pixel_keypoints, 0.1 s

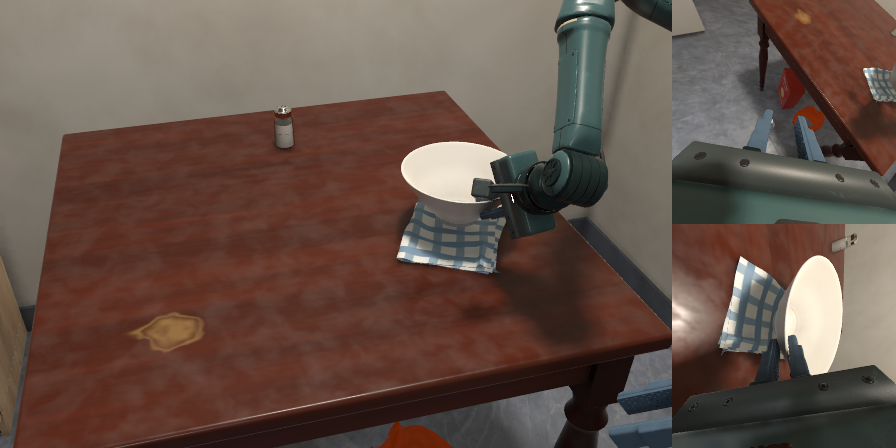R 226 -27 1046, -31 14 94, -26 -97 6, 14. L 262 172 620, -63 36 69, 46 -54 70, 32. Camera 664, -1 -83 -56

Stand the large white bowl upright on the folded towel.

R696453500651483500647464499 L896750500
